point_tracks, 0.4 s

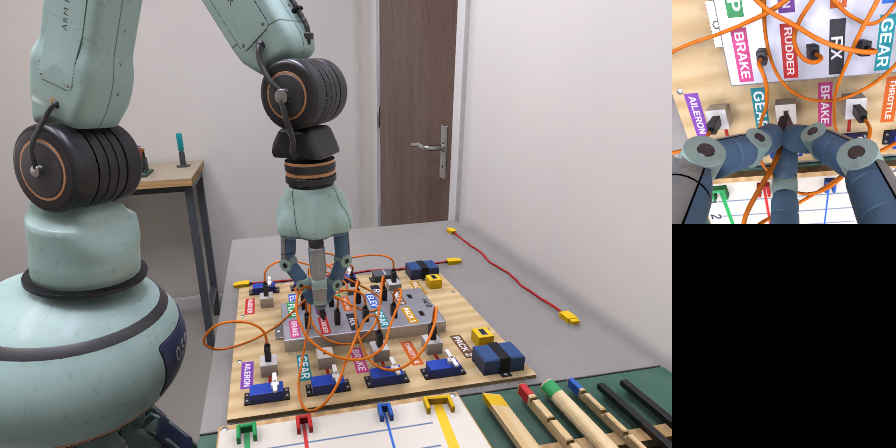R -22 92 573, 5 94 34, 90 10 -42, 0, tips 0 -9 147, 6 4 146, -7 5 147. Base. Camera 367, -4 -95 -31
0: (312.1, 205.6, 0.532)
1: (311.4, 292.7, 0.577)
2: (325.1, 295.4, 0.569)
3: (0.000, -0.009, 0.147)
4: (0.006, 0.004, 0.146)
5: (-0.007, 0.005, 0.147)
base: (0.000, 0.000, 0.000)

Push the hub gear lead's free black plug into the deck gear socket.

0: (306.7, 227.5, 0.533)
1: (305.3, 314.2, 0.575)
2: (319.0, 317.2, 0.566)
3: (0.000, -0.004, 0.144)
4: (-0.003, -0.002, 0.140)
5: (-0.003, 0.003, 0.146)
